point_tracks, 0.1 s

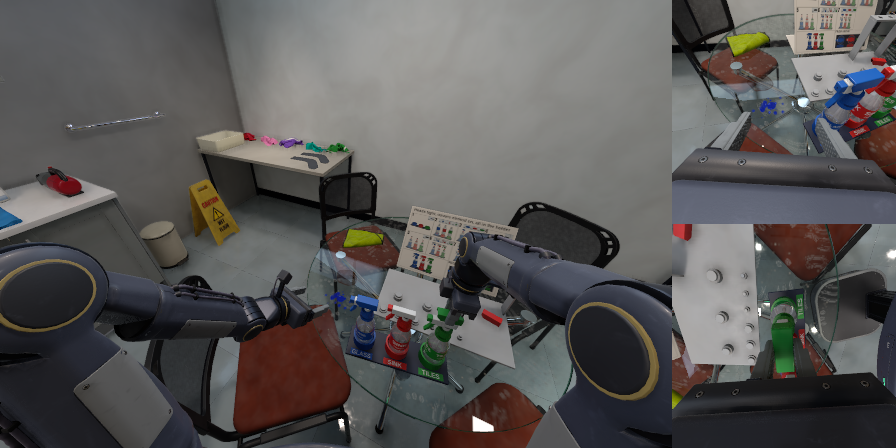R 292 235 576, -1 82 58, -30 55 -78, 23. L -67 220 653, 55 10 83, 75 38 -54, 86. Base. Camera 759, 0 -82 -57
0: (464.7, 283.4, 0.506)
1: (447.9, 307.2, 0.592)
2: (449.4, 321.8, 0.559)
10: (281.0, 307.0, 0.554)
11: (325.0, 309.0, 0.624)
12: (299.8, 288.6, 0.682)
base: (0.000, 0.000, 0.000)

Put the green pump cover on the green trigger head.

0: (463.8, 285.0, 0.510)
1: (447.7, 312.2, 0.587)
2: (448.4, 319.0, 0.571)
10: (281.0, 307.0, 0.554)
11: (324.9, 309.0, 0.625)
12: (299.8, 288.5, 0.682)
